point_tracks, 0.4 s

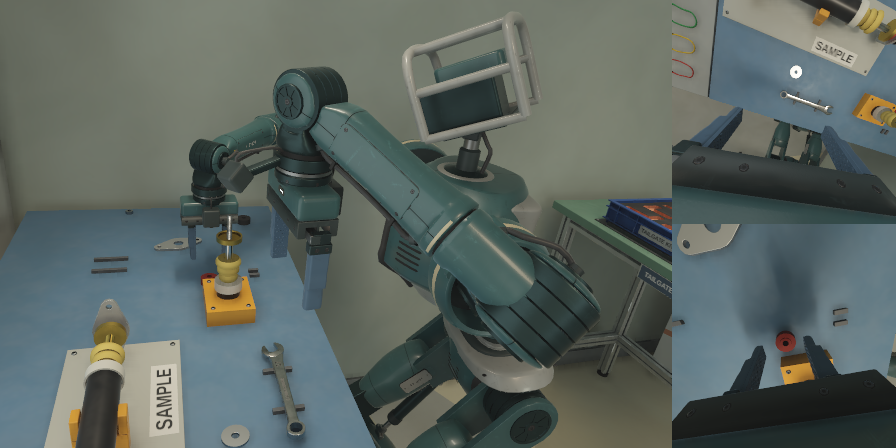R -267 58 1102, -11 90 42, 94 -4 33, 54. L -50 57 631, -11 90 42, -40 -43 81, 110. Base. Camera 603, 10 -90 -41
0: (208.2, 197.9, 1.052)
1: (189.9, 251.6, 1.090)
2: (225.7, 249.6, 1.114)
10: (302.1, 177.0, 0.581)
11: (277.0, 245.4, 0.684)
12: (312.9, 300.0, 0.579)
base: (0.000, 0.000, 0.000)

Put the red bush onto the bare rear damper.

0: (208.6, 200.5, 1.041)
1: (190.1, 252.7, 1.087)
2: (226.1, 254.7, 1.095)
10: (302.0, 177.3, 0.581)
11: (276.9, 245.6, 0.684)
12: (312.8, 300.3, 0.579)
